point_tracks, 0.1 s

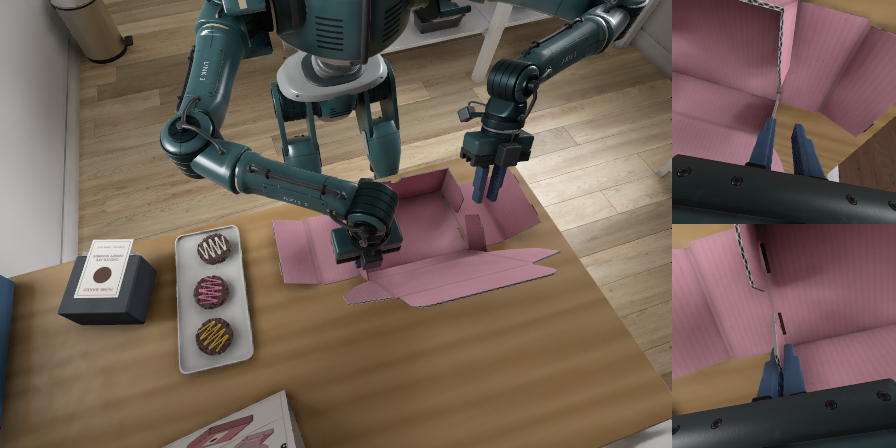R 48 69 735, -2 44 90, 97 -20 12, 2. L 283 -55 739, 0 84 54, 97 -13 20, 20. Base. Camera 724, -1 -50 -87
0: (366.2, 233.4, 0.627)
1: (354.8, 261.0, 0.734)
2: (366.1, 258.5, 0.736)
10: (498.6, 132.9, 0.674)
11: (493.5, 192.8, 0.743)
12: (474.5, 195.2, 0.735)
base: (0.000, 0.000, 0.000)

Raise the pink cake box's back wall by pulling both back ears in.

0: (361.7, 221.2, 0.645)
1: (354.2, 258.8, 0.742)
2: (364.3, 256.6, 0.745)
10: (536.4, 127.2, 0.663)
11: (508.0, 182.4, 0.749)
12: (491.5, 182.0, 0.735)
